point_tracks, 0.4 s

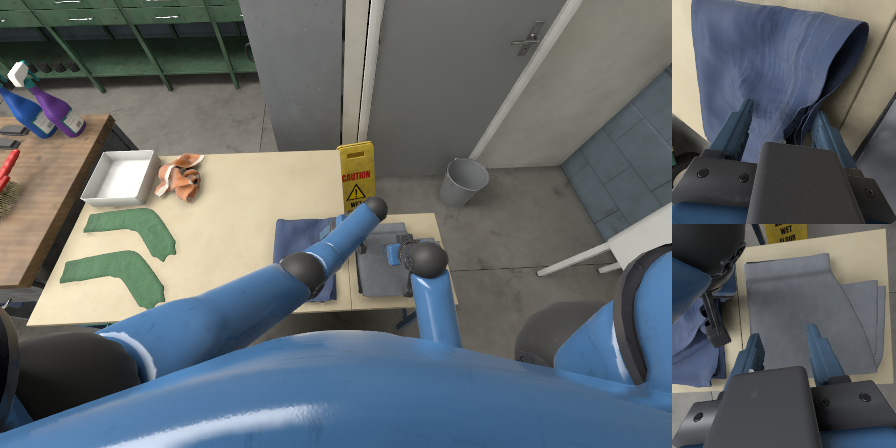R 167 69 753, -7 -1 100, 99 -12 7, 50. L -12 48 917, -54 40 74, 84 22 50, 68. Base. Camera 1685, 0 -48 -88
0: (408.3, 252.7, 0.634)
1: (381.7, 248.9, 0.751)
2: (405.8, 245.9, 0.756)
10: (352.0, 223.1, 0.828)
11: (342.1, 239.3, 0.939)
12: (320.6, 234.5, 0.895)
base: (0.000, 0.000, 0.000)

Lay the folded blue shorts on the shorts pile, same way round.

0: (408.2, 252.7, 0.633)
1: (381.7, 248.9, 0.751)
2: (405.7, 245.9, 0.755)
10: (352.5, 222.4, 0.825)
11: (343.0, 238.8, 0.936)
12: (320.7, 233.9, 0.892)
